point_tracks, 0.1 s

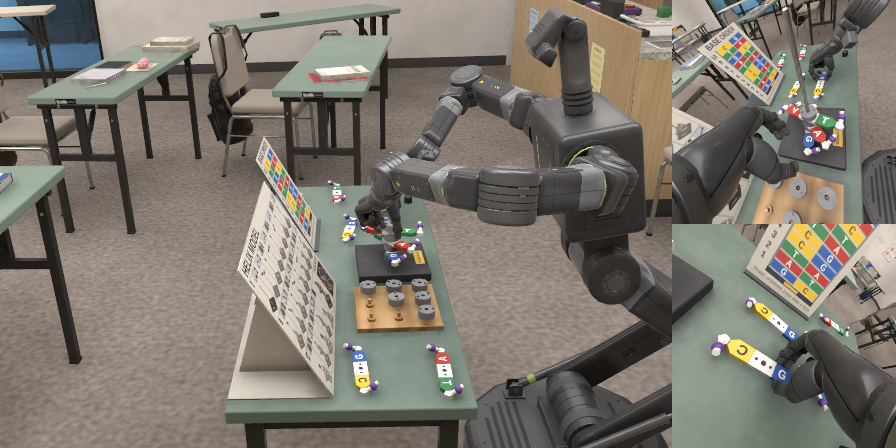R 131 -8 1979, 3 91 41, -99 -1 10, 22, tips 14 26 125, 24 63 126, 7 63 126, -10 41 66, -22 39 59. L 117 12 1616, 27 79 55, 59 32 -74, 44, tips 15 -17 124, 23 -76 126, 7 -77 126, -10 -40 65, -22 -40 58. Base. Camera 821, -3 -91 -41
0: (382.7, 179.2, 1.930)
1: (390.5, 220.2, 1.977)
2: (375.2, 220.0, 1.981)
3: (0.014, 0.026, 0.125)
4: (0.024, 0.063, 0.126)
5: (0.007, 0.063, 0.126)
6: (-0.010, 0.041, 0.066)
7: (-0.022, 0.039, 0.059)
10: (374.1, 184.8, 1.549)
11: (396.5, 233.1, 1.592)
12: (378.2, 223.9, 1.639)
13: (0.015, -0.017, 0.124)
14: (0.023, -0.076, 0.126)
15: (0.007, -0.077, 0.126)
16: (-0.010, -0.040, 0.065)
17: (-0.022, -0.040, 0.058)
base: (0.000, 0.000, 0.000)

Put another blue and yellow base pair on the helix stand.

0: (382.9, 177.3, 1.928)
1: (387.8, 218.4, 1.976)
2: (378.3, 218.3, 1.979)
3: (0.017, 0.051, 0.117)
4: (0.022, 0.054, 0.122)
5: (0.005, 0.052, 0.121)
6: (-0.010, 0.041, 0.063)
7: (-0.020, 0.039, 0.057)
10: (377.8, 195.4, 1.526)
11: (400.3, 242.9, 1.575)
12: (378.8, 234.4, 1.618)
16: (-0.010, -0.040, 0.066)
17: (-0.021, -0.040, 0.059)
